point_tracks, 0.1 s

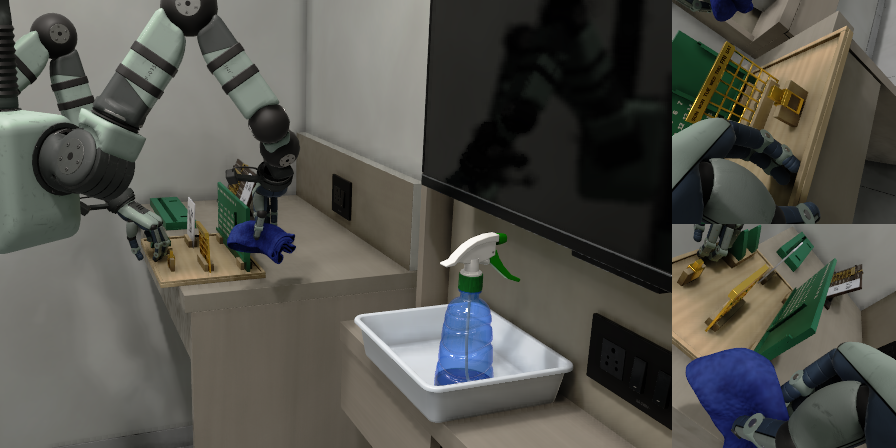R -142 12 1486, -5 97 25, -24 -25 94, 8, tips 26 19 105, 18 42 105, 3 36 105, -10 38 102. L -397 67 1646, 6 96 28, -98 0 22, 25, tips 12 -21 104, 20 -58 105, 5 -58 105, -8 -34 55. Base. Camera 507, 2 -97 -25
0: (262.5, 167.4, 1.456)
1: (261.9, 231.2, 1.473)
2: (259.8, 227.5, 1.499)
3: (0.026, 0.019, 0.105)
4: (0.018, 0.042, 0.105)
5: (0.003, 0.036, 0.105)
6: (-0.010, 0.038, 0.102)
10: (139.9, 199.7, 1.613)
11: (137.6, 254.4, 1.651)
12: (157.2, 254.6, 1.641)
13: (0.012, -0.021, 0.104)
14: (0.020, -0.058, 0.105)
15: (0.005, -0.058, 0.105)
16: (-0.008, -0.034, 0.055)
base: (0.000, 0.000, 0.000)

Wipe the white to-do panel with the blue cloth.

0: (262.6, 167.5, 1.456)
1: (261.8, 230.8, 1.476)
2: (260.2, 228.0, 1.495)
3: (0.015, 0.043, 0.098)
4: (0.016, 0.027, 0.099)
5: (0.004, 0.032, 0.102)
10: (141.1, 201.3, 1.614)
11: (138.2, 255.8, 1.652)
12: (157.7, 256.3, 1.642)
14: (0.020, -0.057, 0.106)
15: (0.005, -0.058, 0.106)
